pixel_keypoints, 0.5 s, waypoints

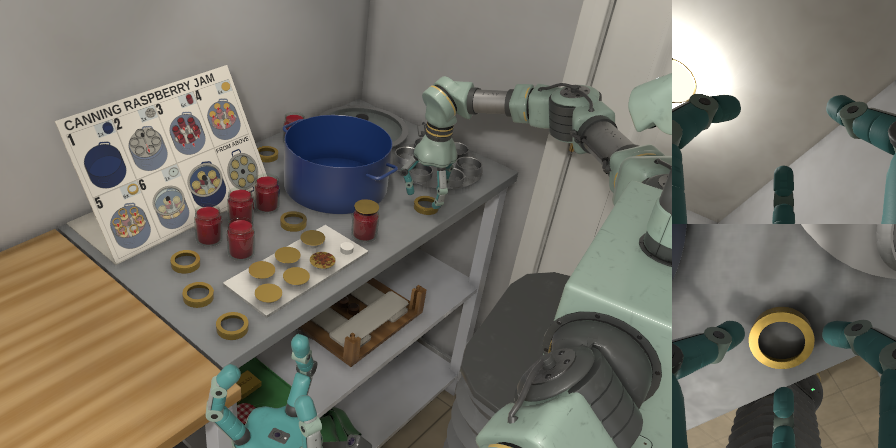R 215 -72 1636, -6 81 58, 97 19 -17, 67, tips 0 -42 147, 36 21 147, -36 21 147. L -57 150 697, 6 -81 -58, 43 -51 75, 73, tips 0 45 147, 39 -22 146, -38 -23 146. Base. Camera 926, 6 -81 -58

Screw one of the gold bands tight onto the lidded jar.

R597401509570461509609472509t500500500i499499500m501500500 L441839500465679502417778497t500500500i500500500m500500500 B500500500
